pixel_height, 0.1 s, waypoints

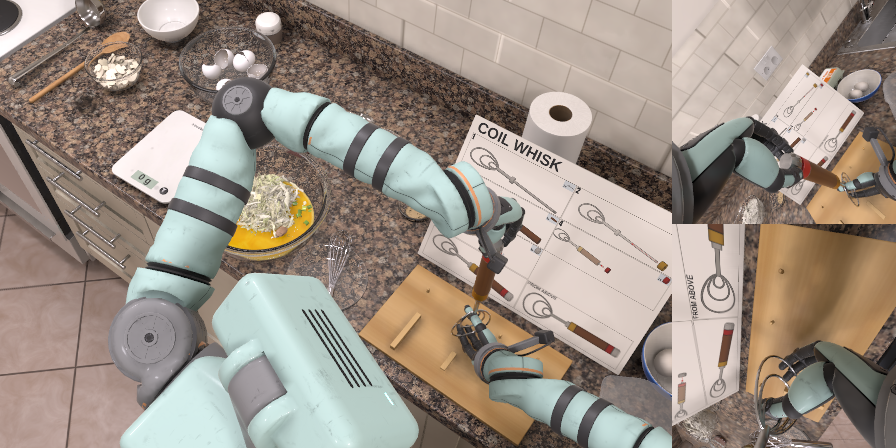R 199 1114 587, -31 12 94, 4 99 -11, 42, tips 15 14 105, 19 72 106, 4 64 107. L 206 861 576, 0 100 0, -75 -1 -66, 19, tips 14 -23 104, 18 -55 105, 4 -55 105. Base. Camera 1197, -2 81 58, 100 2 0

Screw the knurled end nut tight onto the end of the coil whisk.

R467321083502501500486t500517498i499489500m500491498 L494244335500602500486t500490497i499508498m500504499 B501500499
